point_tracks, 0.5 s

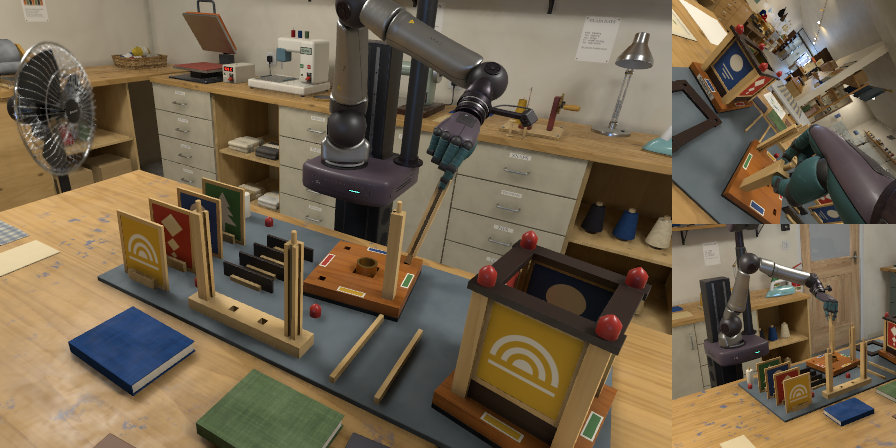R 202 -77 843, -38 89 26, -32 14 -94, 7, tips 15 30 124, 16 60 125, 7 44 63, -10 42 56, -22 42 51. Base. Camera 493, 5 -90 -44
0: (472.1, 120.8, 0.812)
1: (443.7, 181.4, 0.856)
2: (442.3, 182.1, 0.831)
3: (0.015, 0.030, 0.124)
4: (0.016, 0.060, 0.125)
5: (0.007, 0.044, 0.063)
6: (-0.010, 0.042, 0.056)
7: (-0.022, 0.042, 0.051)
base: (0.000, 0.000, 0.000)

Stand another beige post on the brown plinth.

0: (445.2, 115.6, 0.785)
1: (428.8, 180.0, 0.838)
2: (426.7, 182.1, 0.820)
3: (0.016, 0.041, 0.121)
4: (0.017, 0.050, 0.122)
5: (0.006, 0.044, 0.063)
6: (-0.010, 0.042, 0.057)
